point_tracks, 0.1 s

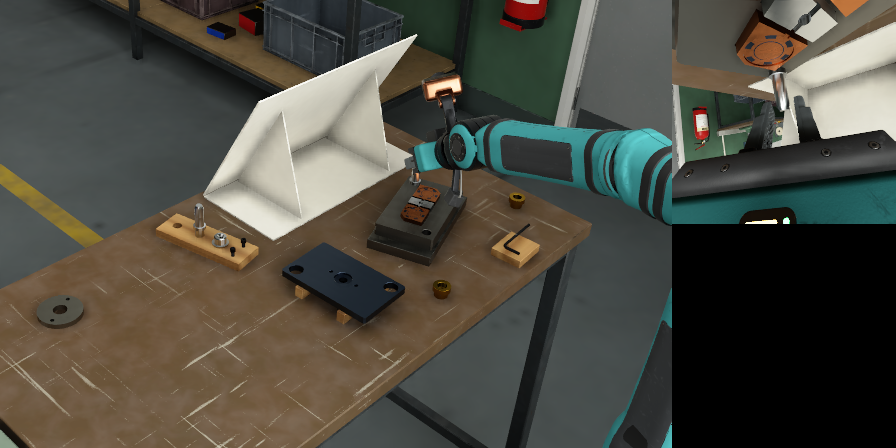R 155 -118 1772, -38 7 92, -90 21 -38, 26. Camera 1831, 6 -81 -58
0: (448.7, 151.1, 1.661)
1: (428.1, 158.1, 1.781)
2: (407.0, 162.6, 1.763)

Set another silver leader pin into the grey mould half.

0: (449.8, 137.1, 1.640)
1: (428.0, 145.4, 1.759)
2: (406.8, 149.9, 1.741)
